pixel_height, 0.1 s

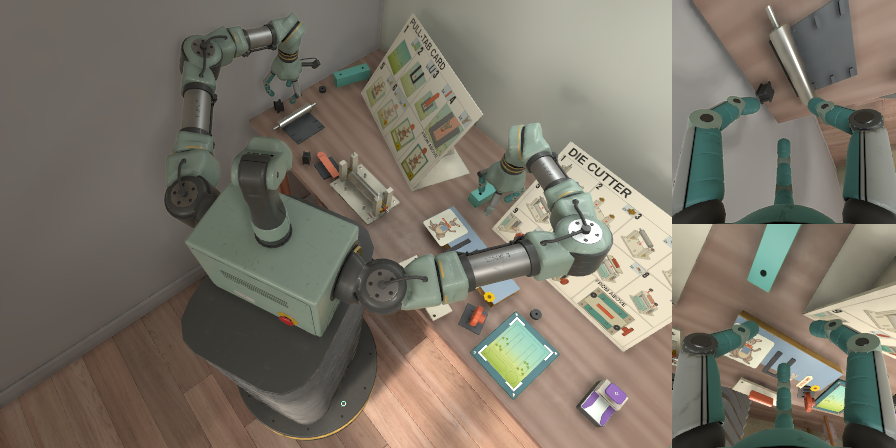R 416 980 623, 0 100 0, 54 0 -84, 66, tips 0 -41 146, 36 21 147, -35 20 147. L -178 984 1041, -18 98 6, 66 17 -73, 63, tips 0 39 147, 34 -20 146, -34 -20 147. Base. Camera 1110, -1 87 49, 100 1 0

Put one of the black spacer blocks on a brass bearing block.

R492198130500500500501t500500500i500500500m500501500 L277087111502518502499t500500500m500500500 B500500500
